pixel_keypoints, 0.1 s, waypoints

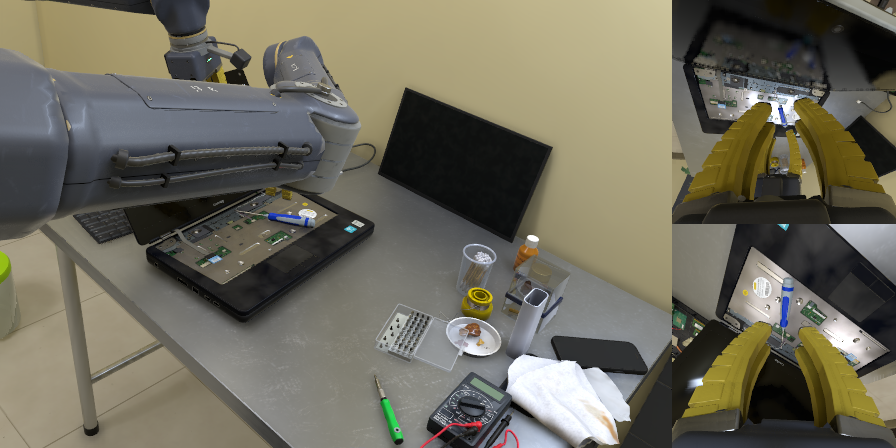R -95 -72 1138, -13 72 68, -21 65 -73, 33. L -225 -176 1135, 12 80 58, 27 -59 76, 27. Camera 1428, 11 -84 -54

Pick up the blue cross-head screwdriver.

R452360499450428498443452502 L360261500382346498372363502
